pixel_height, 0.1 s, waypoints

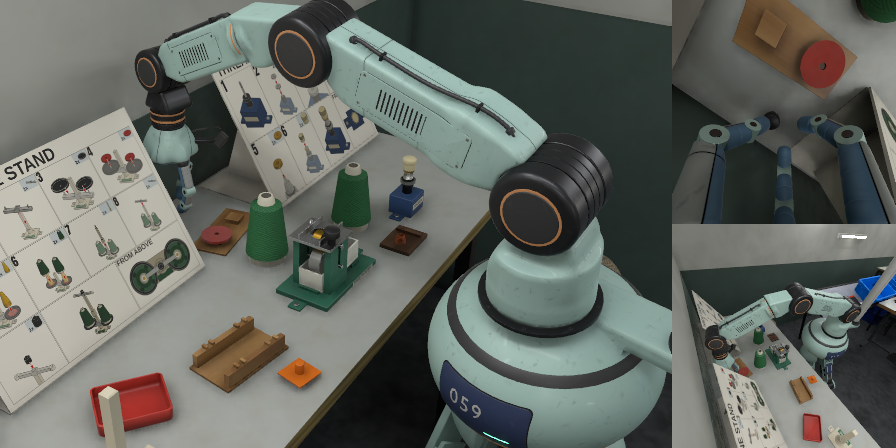R -273 738 1285, -2 100 -1, -30 -1 -95, 37, tips 0 -27 146, 23 13 147, -23 14 147. Base. Camera 808, 2 52 85, 100 -3 0

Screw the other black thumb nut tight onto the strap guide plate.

R170207043500501500501t500500500i500500500m500501500 B500500500
